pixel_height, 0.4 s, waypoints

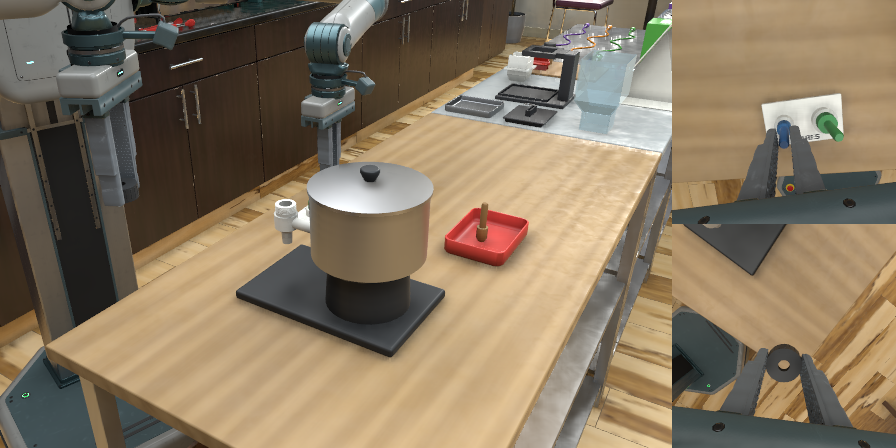R -284 340 762, 0 100 0, -9 0 -100, 41. L -17 499 1172, 0 100 0, -48 0 -88, 16. Base. Camera 568, 0 46 89, 100 1 0

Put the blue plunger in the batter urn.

R120187228500500500490 L329167086500500500485 B500500500
